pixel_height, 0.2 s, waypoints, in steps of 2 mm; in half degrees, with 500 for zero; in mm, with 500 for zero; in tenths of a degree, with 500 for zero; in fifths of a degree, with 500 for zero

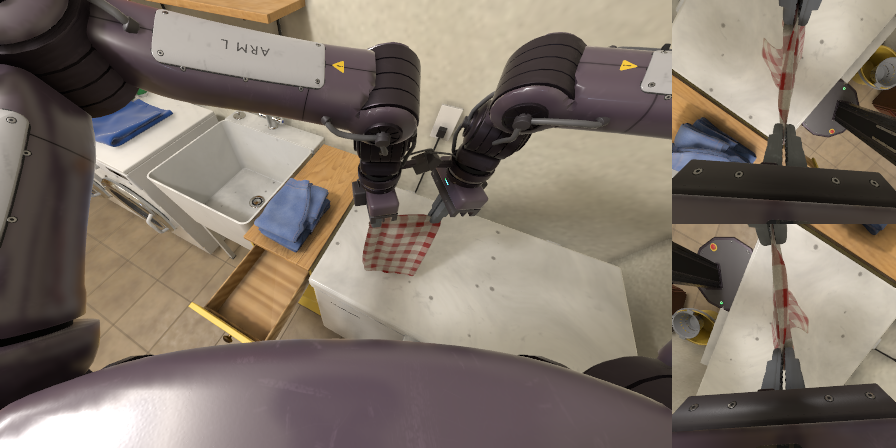R 217 400 288, -5 100 0, -9 0 100, 3. L 86 399 277, 11 99 1, 10 0 -100, 3. Base. Head 0 56. Camera 1542, 0 83 56, 100 0 0

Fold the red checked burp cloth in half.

R432225571500513500501 L370224572500514500501 B500500500 E498500
